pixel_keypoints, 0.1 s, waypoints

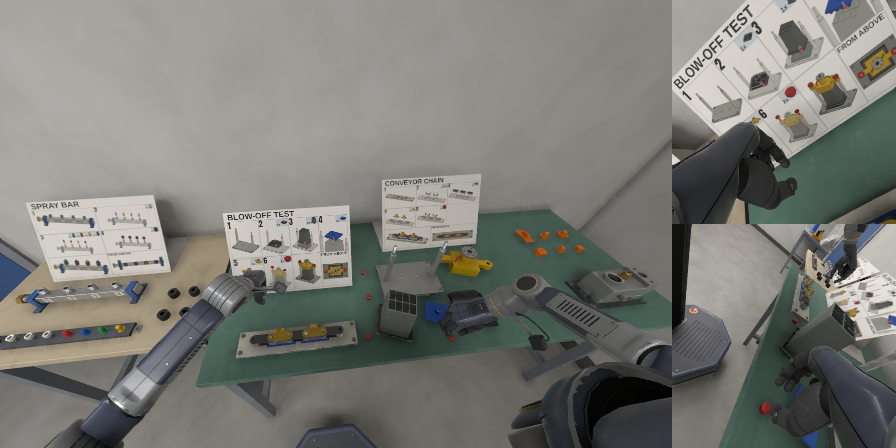R 352 317 659, -1 74 67, -100 -5 4, 22, tips 15 29 123, 23 66 125, 6 66 124, -10 40 66, -22 39 59. L -222 221 683, 0 74 67, 11 67 -74, 5, tips 15 -32 124, 15 -62 125, 6 -43 74, -10 -40 66, -21 -40 59. Base. Camera 736, 0 -74 -67

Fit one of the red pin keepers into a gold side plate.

R635628518628658515610656516t500497500i500501500m500501500r500500501l500500500 L417573499426614494427599504t500500500i500500500m500500500r500500499l500500500 B500500500
